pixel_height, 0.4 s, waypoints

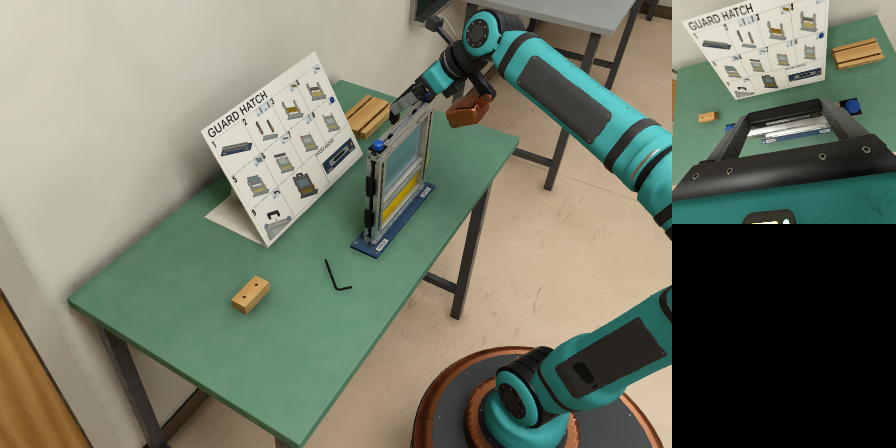R 149 642 1066, -56 74 36, 54 0 84, 99. Camera 977, 0 68 73, 100 0 0

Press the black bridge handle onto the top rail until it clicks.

R409098329499500501490
